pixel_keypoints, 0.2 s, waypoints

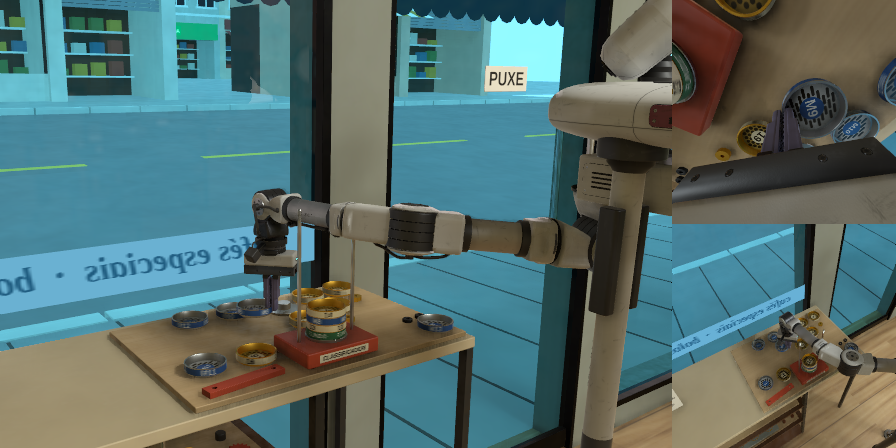R -142 178 1570, -1 98 21, -99 -4 16, 3. Base. Camera 583, 1 -98 -21

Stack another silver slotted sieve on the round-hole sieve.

R454507471457589471450588472 B500500500
